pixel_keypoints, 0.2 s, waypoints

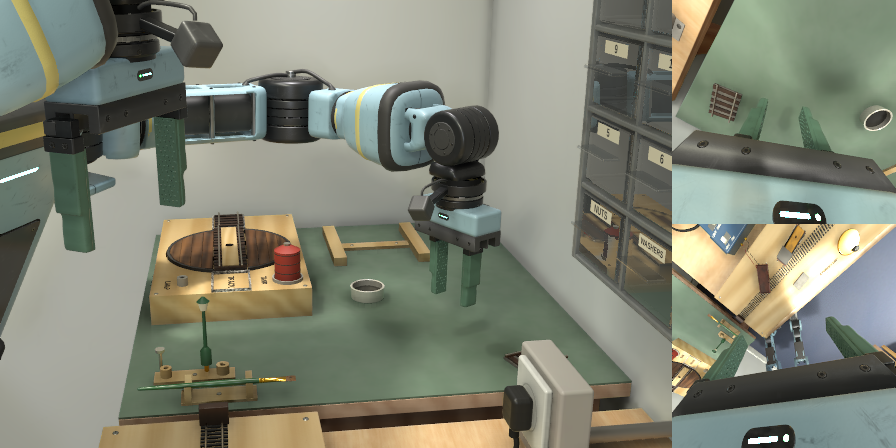R -160 -10 667, 1 95 31, -38 29 -88, 110. L 155 87 1138, -1 95 31, -60 -25 76, 45. Base. Camera 1316, 0 -95 -31

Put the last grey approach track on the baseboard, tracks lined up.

R281246500 L657490483636609485669634481 B500500500
